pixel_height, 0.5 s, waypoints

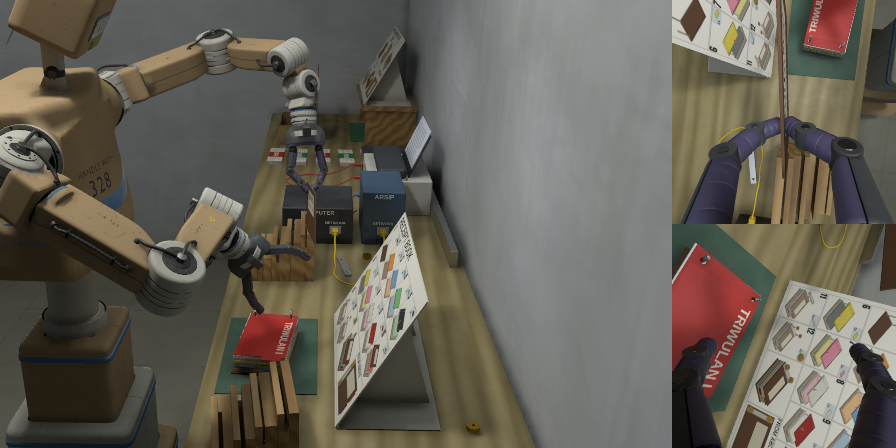R -95 696 1399, 54 72 44, 65 -69 32, 126, tips 0 -72 146, 0 72 146. L -49 575 1645, 10 93 -35, -99 4 -16, 0, tips 0 6 145, 0 -7 145. Base. Camera 859, 1 37 93, 100 -2 0

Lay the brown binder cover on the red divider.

R287265197491481461500t500500500i500500500 L309222244477495519501t500472481i500541468 B500500500
